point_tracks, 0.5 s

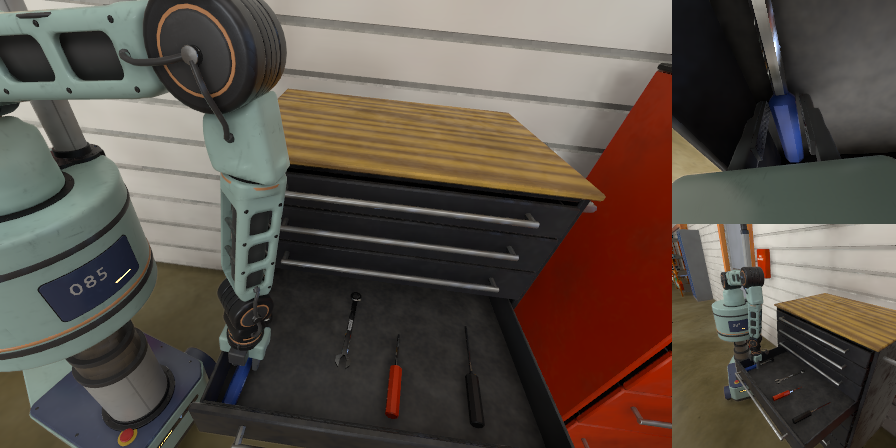R -197 309 657, -18 77 61, 97 23 -1, 33. Camera 658, 8 -79 -60
0: (244.7, 334.0, 0.584)
1: (233.2, 361.2, 0.657)
2: (256.6, 367.0, 0.656)

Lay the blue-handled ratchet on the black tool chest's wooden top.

0: (244.9, 334.0, 0.584)
1: (240.6, 363.1, 0.657)
2: (249.5, 365.2, 0.657)
